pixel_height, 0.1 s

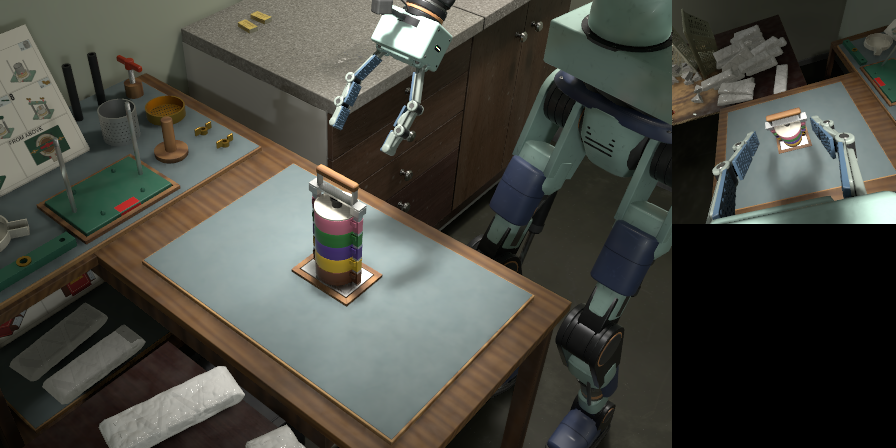R 44 687 1013, -45 74 -50, -74 0 67, 90. Base. Camera 955, 0 65 76, 100 0 0

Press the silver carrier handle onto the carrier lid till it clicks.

R381111281500500500500 B500500500
